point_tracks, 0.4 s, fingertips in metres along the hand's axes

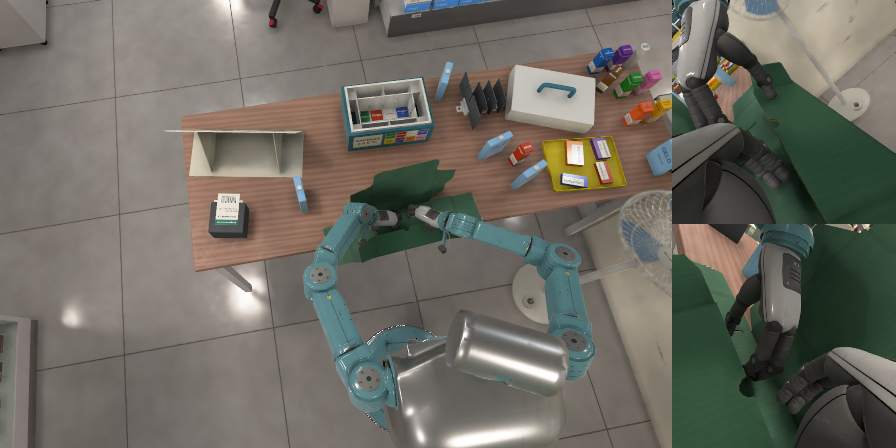R 288 -5 1518, -7 24 97, -74 -66 11, 59, tips 13 11 124, 21 84 125, 4 84 126. L 171 12 1548, 0 29 96, -97 24 -7, 52, tips 15 -16 124, 20 -82 125, 4 -83 125. Base. Camera 2278, 0 -30 -96
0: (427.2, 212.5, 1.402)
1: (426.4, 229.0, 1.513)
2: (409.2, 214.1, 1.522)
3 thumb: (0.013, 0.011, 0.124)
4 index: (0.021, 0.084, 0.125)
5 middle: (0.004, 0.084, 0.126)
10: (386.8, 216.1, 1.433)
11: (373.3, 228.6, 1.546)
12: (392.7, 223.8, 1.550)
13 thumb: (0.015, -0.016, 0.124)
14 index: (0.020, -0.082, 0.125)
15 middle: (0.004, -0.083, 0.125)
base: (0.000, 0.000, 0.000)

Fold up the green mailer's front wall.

0: (427.3, 212.6, 1.412)
1: (424.5, 227.4, 1.525)
2: (410.7, 215.4, 1.531)
3 thumb: (0.015, 0.017, 0.124)
4 index: (0.021, 0.083, 0.126)
10: (385.2, 218.9, 1.451)
11: (370.9, 231.6, 1.562)
12: (392.0, 226.6, 1.568)
13 thumb: (0.015, -0.011, 0.124)
14 index: (0.022, -0.083, 0.125)
15 middle: (0.004, -0.084, 0.125)
